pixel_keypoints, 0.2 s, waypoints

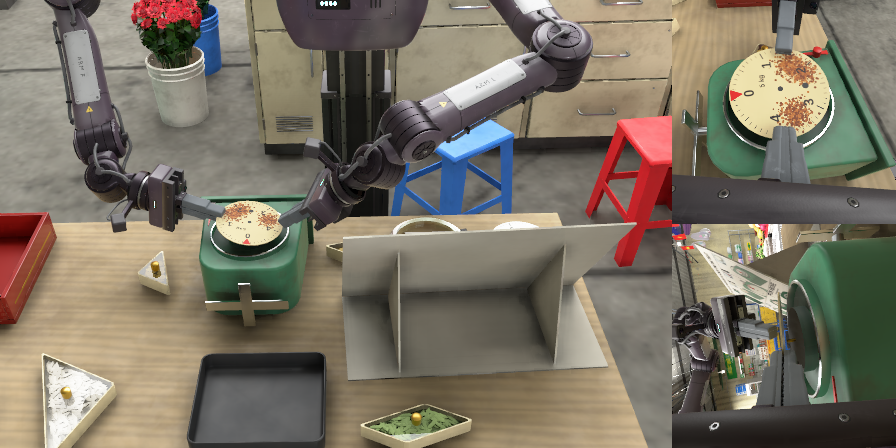R -208 -19 1271, 95 28 -10, -15 74 66, 0. L -84 -8 1247, -72 40 57, 25 -61 75, 0. Base. Camera 921, -3 -78 -62

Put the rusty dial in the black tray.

R317445494380465492380482495 L512422487463462490458475486 B500500500
